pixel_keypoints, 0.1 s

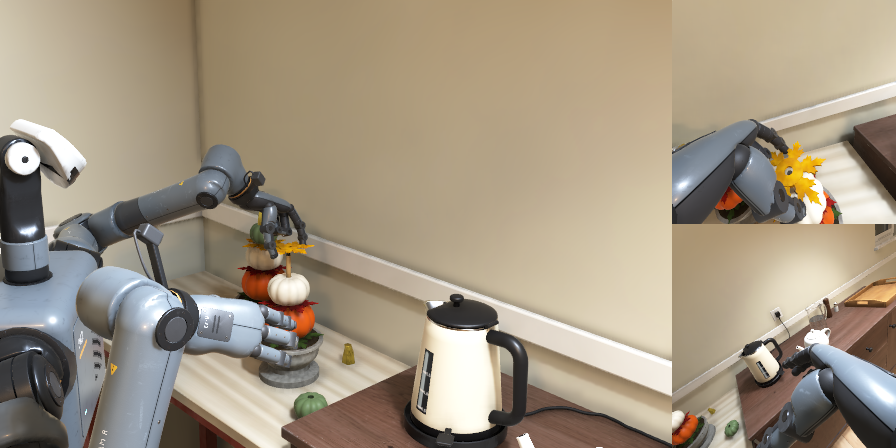R -119 132 1027, 0 26 97, 99 13 -4, 96, tips 17 -13 122, 29 106 123, 6 107 125, -18 107 121. L -104 47 1679, 26 96 8, -60 23 -77, 43, tips 17 -6 123, 27 -87 125, 6 -45 63, -14 -42 56. Base. Camera 833, 1 -96 -29

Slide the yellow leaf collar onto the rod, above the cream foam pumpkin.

R394631500t500500500 L435452501442540505456531498t503490500i499511500m500500500r500500500 B500500500
